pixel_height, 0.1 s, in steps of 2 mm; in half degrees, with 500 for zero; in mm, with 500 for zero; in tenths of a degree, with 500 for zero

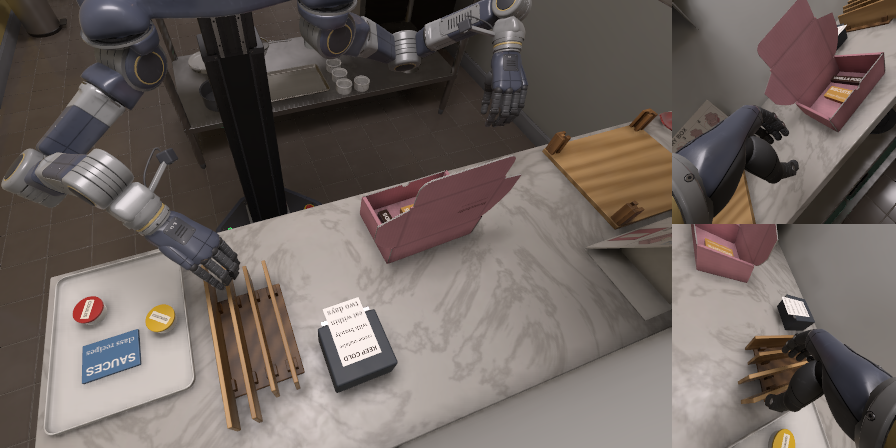R -220 608 313, 3 100 -1, 93 -3 -36, 73, tips 15 3 124, 21 91 125, 4 91 125, -13 91 121, -27 93 108. L 384 559 695, 0 99 -17, 1 17 99, 42, tips 15 -18 124, 21 -75 126, 4 -76 125, -13 -76 122, -27 -78 109. Base. Camera 1567, 2 83 55, 100 -3 0

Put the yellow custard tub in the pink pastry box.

R178276479500516500500t500501501i500499499m501500500r500500500l500500500 L487114504500500500500t500499500i500499499m500501501r500499500l500500500 B500500500
